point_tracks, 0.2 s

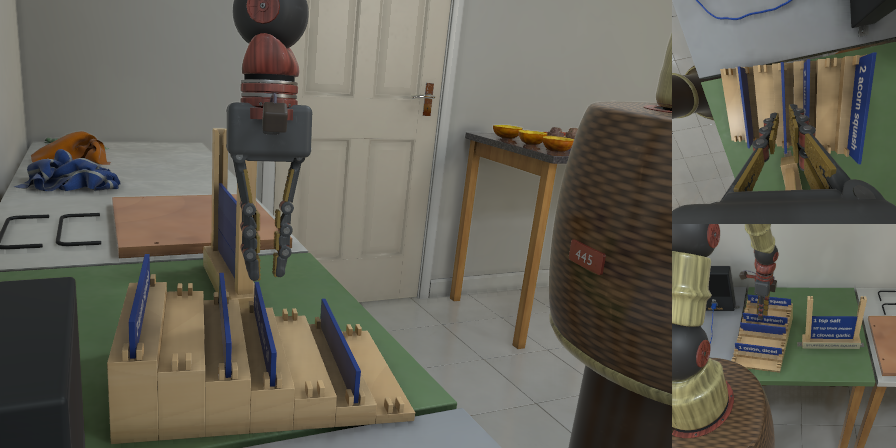R -82 42 703, -4 98 17, -97 0 -23, 17. Camera 1207, 7 -96 -28
0: (267.1, 155.8, 0.682)
1: (280.9, 258.1, 0.707)
2: (249.4, 258.7, 0.698)

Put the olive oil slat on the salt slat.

0: (267.9, 170.2, 0.686)
1: (281.0, 271.6, 0.711)
2: (249.7, 272.1, 0.702)
